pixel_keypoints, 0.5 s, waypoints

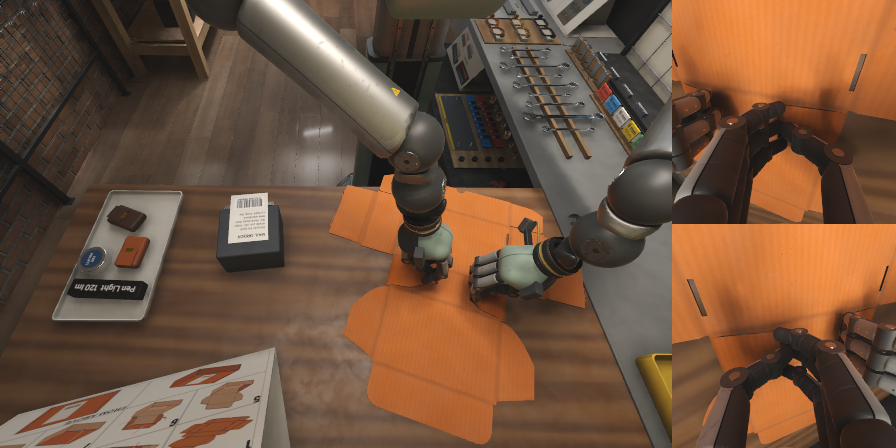R 183 90 625, 27 62 73, 91 8 -41, 0, tips 0 1 141, 23 -2 144, 0 10 149, -23 -2 144. L 284 122 613, -32 44 84, 89 43 11, 0, tips 0 5 143, 23 -8 149, 0 -8 149, -23 -2 146. Base. Camera 612, 2 -52 -86

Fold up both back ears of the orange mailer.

R583513509582566507592568507t500511493i500493496m500480491r500494497 L695562504648596503640590503t500495498i500510496m500509496r500502499 B500500500
